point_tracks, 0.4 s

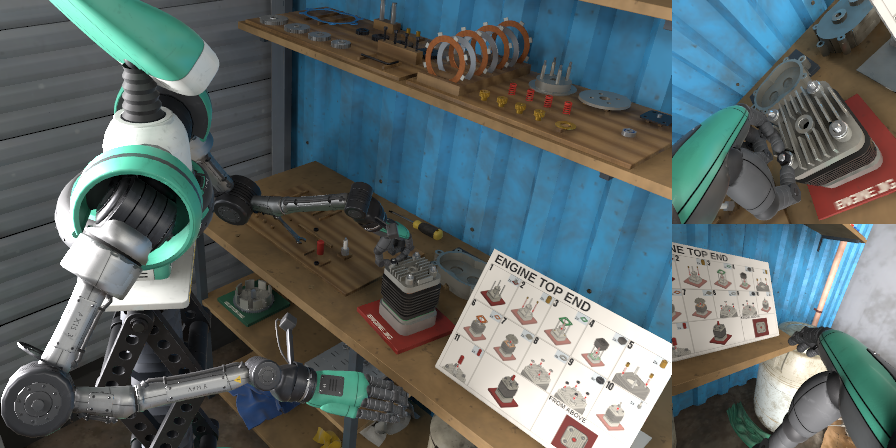R 58 317 1160, 43 53 73, 90 -16 -41, 96, tips 15 -21 118, 21 115 119, 4 116 120, -12 116 116, -28 111 97. L 133 95 1535, -6 84 53, -84 25 -48, 9, tips 18 -30 107, 18 -63 108, 7 -44 74, -10 -40 66, -21 -39 60. Base. Camera 1038, 5 -85 -52
0: (338.7, 375.8, 1.072)
1: (338.1, 401.1, 1.184)
2: (397.4, 398.3, 1.136)
3: (0.015, -0.021, 0.118)
4: (0.021, 0.115, 0.119)
5: (0.004, 0.116, 0.120)
6: (-0.012, 0.116, 0.116)
7: (-0.028, 0.111, 0.097)
10: (396.7, 220.2, 1.471)
11: (386.3, 264.6, 1.528)
12: (395.9, 261.2, 1.542)
13: (0.018, -0.030, 0.107)
14: (0.018, -0.063, 0.108)
15: (0.007, -0.044, 0.074)
16: (-0.010, -0.040, 0.066)
17: (-0.021, -0.039, 0.060)
base: (0.000, 0.000, 0.000)

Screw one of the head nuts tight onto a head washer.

0: (338.9, 375.9, 1.072)
1: (338.3, 401.2, 1.184)
2: (397.4, 398.4, 1.136)
6: (-0.012, 0.115, 0.117)
7: (-0.028, 0.113, 0.096)
10: (397.6, 219.5, 1.469)
11: (387.7, 263.8, 1.526)
12: (396.3, 260.7, 1.539)
14: (0.018, -0.060, 0.107)
15: (0.006, -0.044, 0.074)
16: (-0.010, -0.041, 0.066)
17: (-0.021, -0.040, 0.060)
